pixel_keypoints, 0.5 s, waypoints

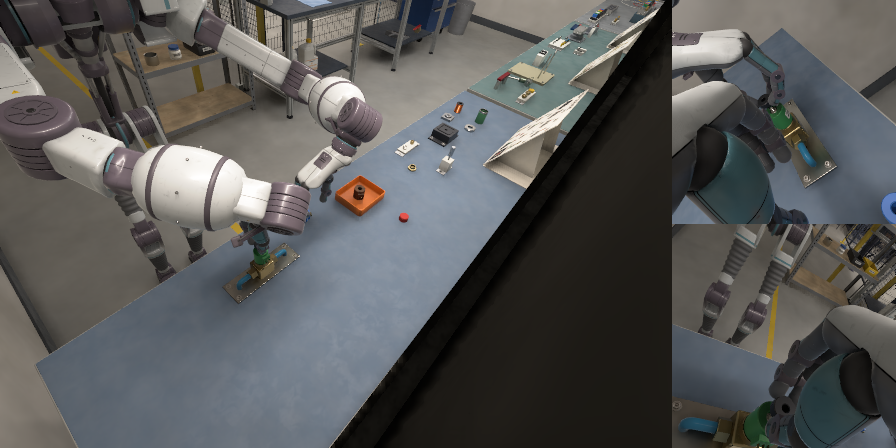R -194 46 821, -10 65 76, -54 -67 51, 18, tips 22 39 154, 33 77 155, 9 79 155. L -62 -58 894, -9 66 75, 73 -47 50, 52, tips 21 -22 153, 30 -94 155, 6 -94 155. Camera 804, 9 -65 -75

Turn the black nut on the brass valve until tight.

R419482510424534514421525504t501509498i500497499m500496499 L478415499485460497467475501t500499500i500500500m500500500
